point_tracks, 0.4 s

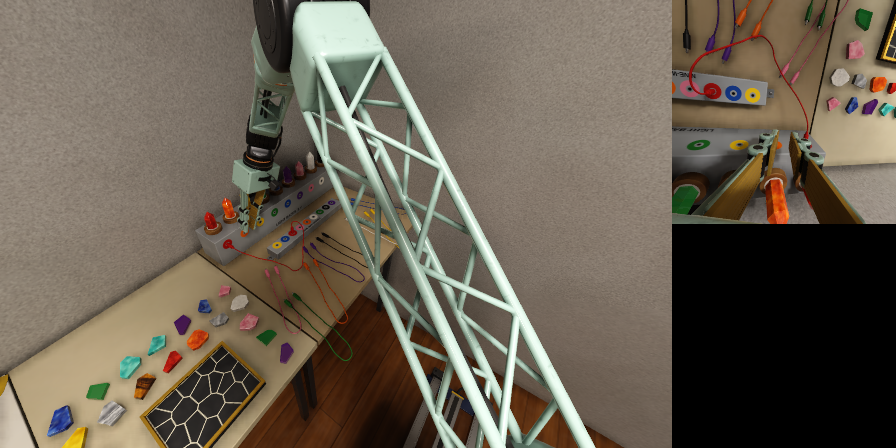R -311 0 969, -30 78 55, -57 32 -75, 22. Base. Head -2 40. Camera 774, 0 -77 -64
0: (251.9, 194.7, 0.903)
1: (252.3, 221.0, 0.985)
2: (242.7, 224.8, 0.953)
base: (0.000, 0.000, 0.000)
head: (-0.036, 0.697)

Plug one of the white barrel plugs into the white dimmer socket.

0: (292.8, 189.2, 0.959)
1: (281.4, 210.5, 1.040)
2: (273.8, 212.9, 1.006)
